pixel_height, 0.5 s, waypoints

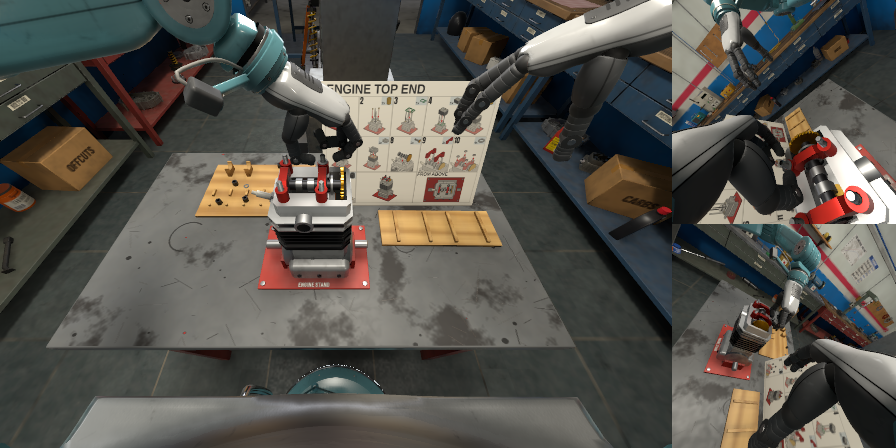R 217 167 251, 0 100 0, -86 0 50, 96, tips 16 -12 123, 21 105 124, 4 106 126. L -19 235 284, 1 100 1, -98 1 -18, 14, tips 17 -27 107, 18 -67 108, 7 -44 72. Base. Head 0 55. Camera 496, 0 82 57, 100 0 0

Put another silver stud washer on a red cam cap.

R508136329500500500499t500500501i500501500m500500500 L322154275500500500501t500500499i500500500m500500502 E499500
